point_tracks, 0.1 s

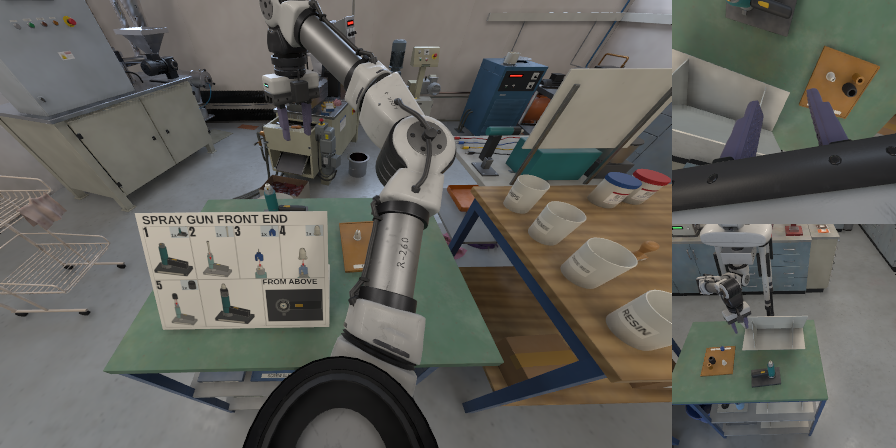R -95 -226 550, -1 72 70, 81 -40 42, 46. Base. Camera 593, 0 -71 -70
0: (289.6, 73.2, 0.466)
1: (283.9, 134.2, 0.536)
2: (307.8, 128.0, 0.564)
base: (0.000, 0.000, 0.000)

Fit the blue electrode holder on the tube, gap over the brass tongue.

0: (313.0, 80.8, 0.456)
1: (304.9, 142.5, 0.524)
2: (326.8, 134.9, 0.555)
